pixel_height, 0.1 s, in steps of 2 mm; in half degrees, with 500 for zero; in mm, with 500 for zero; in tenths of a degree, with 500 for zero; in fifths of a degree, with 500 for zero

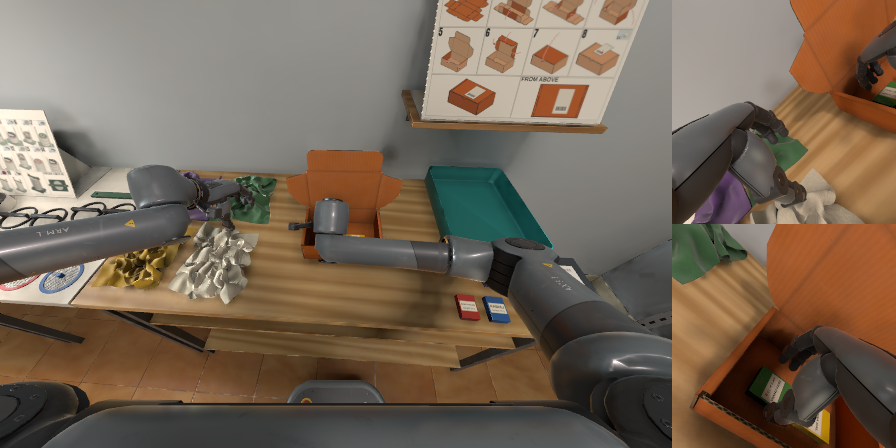R -23 552 423, 0 100 -1, 3 1 100, 59, tips 16 9 123, 27 84 125, 6 85 125, -16 85 121. L -259 443 407, 2 100 9, -28 9 -95, 70, tips 16 -4 124, 27 -90 125, 6 -90 125, -16 -91 121. Base. Head 0 50. Camera 1398, 0 77 64, 100 0 0

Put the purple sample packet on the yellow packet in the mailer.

R328224444500500500511t500494500i501505500m500506500r499505500 L239212478t500501500i500500500m500500500r500500500 B500500500
